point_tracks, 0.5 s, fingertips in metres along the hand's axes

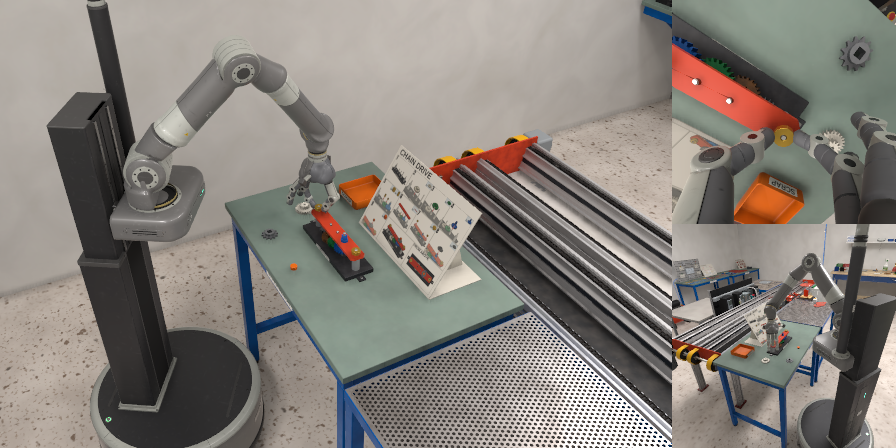R -56 -65 2168, 1 80 60, -84 -32 44, 22, tips 0 -24 175, 30 94 176, 0 21 178, -30 96 176. Base. Camera 1352, 0 -80 -60
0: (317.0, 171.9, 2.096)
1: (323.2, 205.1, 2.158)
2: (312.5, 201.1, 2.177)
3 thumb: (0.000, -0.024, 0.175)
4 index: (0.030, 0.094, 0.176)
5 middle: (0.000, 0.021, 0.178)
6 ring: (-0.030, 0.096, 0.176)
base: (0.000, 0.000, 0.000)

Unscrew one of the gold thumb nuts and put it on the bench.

0: (317.0, 172.3, 2.094)
1: (325.5, 203.2, 2.167)
2: (309.9, 203.6, 2.165)
3 thumb: (0.000, -0.029, 0.175)
5 middle: (0.000, 0.025, 0.178)
